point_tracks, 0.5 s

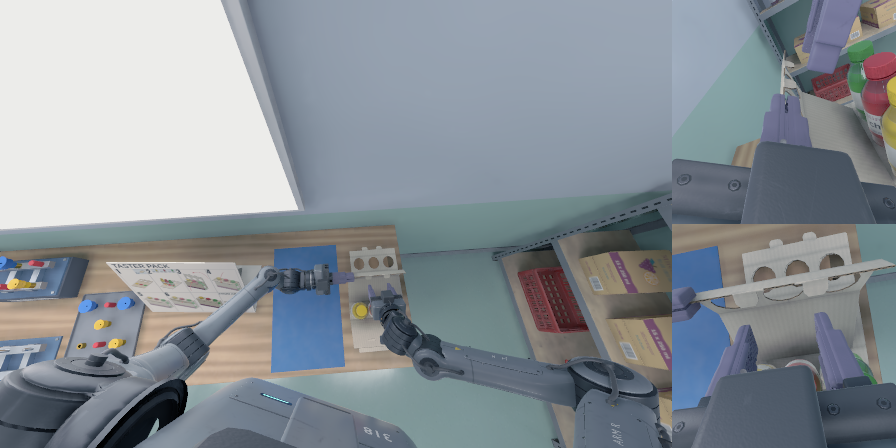R 148 220 756, -5 -27 96, 100 -7 3, 54. L 51 185 777, 100 -7 3, 6 96 27, 1. Base. Head 15 69. Camera 970, 0 -36 -93
0: (388.6, 311.2, 0.640)
1: (367.9, 289.1, 0.755)
2: (389.6, 287.3, 0.757)
10: (315.0, 278.9, 0.773)
11: (349.7, 278.9, 0.780)
12: (349.4, 273.5, 0.774)
base: (0.000, 0.000, 0.000)
head: (0.269, 1.201)

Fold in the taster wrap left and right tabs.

0: (389.9, 318.6, 0.629)
1: (374.6, 294.0, 0.743)
2: (384.7, 292.3, 0.743)
10: (315.2, 284.2, 0.764)
11: (350.3, 283.7, 0.771)
12: (350.1, 279.0, 0.763)
head: (0.271, 1.200)
